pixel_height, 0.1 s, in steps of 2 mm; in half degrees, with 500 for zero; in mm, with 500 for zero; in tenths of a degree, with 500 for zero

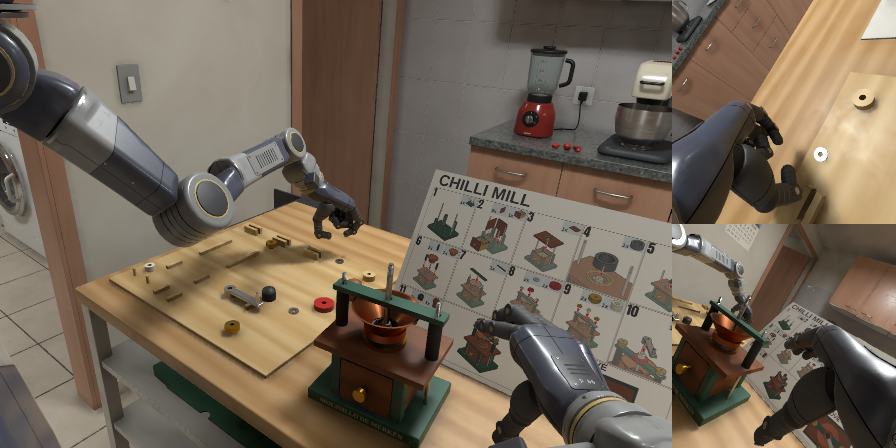R 184 358 417, -17 75 64, 1 -64 77, 96, tips 15 -12 123, 21 106 124, 4 106 125, -13 107 122, -28 104 102. L 18 463 974, 0 100 0, -94 0 -33, 15, tips 17 -26 107, 17 -68 107, 6 -44 74, -10 -40 66, -21 -39 60. Base. Camera 1392, 1 40 92, 100 -3 0

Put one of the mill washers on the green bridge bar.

R494377517 L337241462500500500501t500501499i500500500m500500500r500501499l501500500 B500500500
